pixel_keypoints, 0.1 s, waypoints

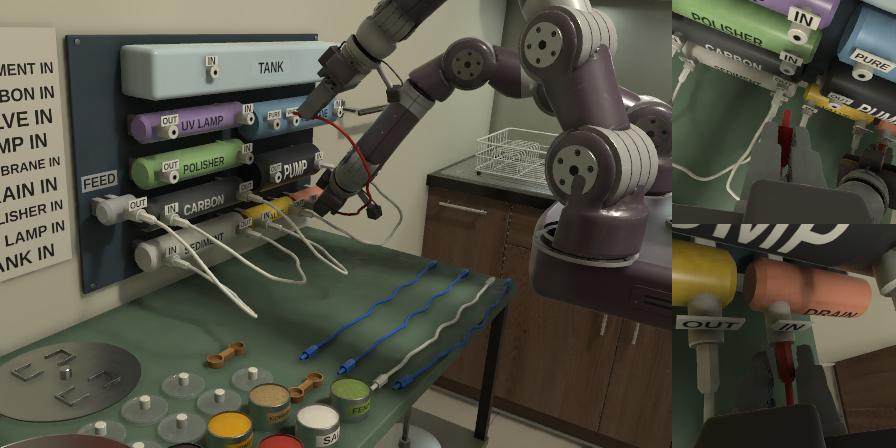R -27 -41 1458, -35 34 87, 47 -74 48, 21. L -48 -204 1165, -66 60 45, 35 -29 89, 11. Base. Camera 1398, 6 -95 -32

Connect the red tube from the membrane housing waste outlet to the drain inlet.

R509433486486475487494455487 L512251500470321496465324504 B500500500
